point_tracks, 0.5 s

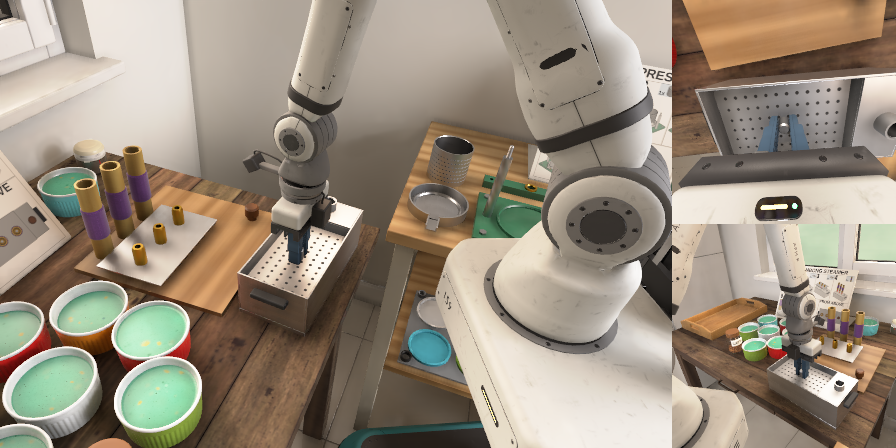R -63 47 771, -10 78 62, 37 -55 75, 15. Base. Camera 561, 9 -78 -62
0: (300.9, 192.3, 0.697)
1: (292.7, 257.4, 0.758)
2: (301.7, 245.0, 0.784)
base: (0.000, 0.000, 0.000)

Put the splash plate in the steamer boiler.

0: (300.2, 201.1, 0.707)
1: (294.0, 261.9, 0.774)
2: (299.1, 254.7, 0.789)
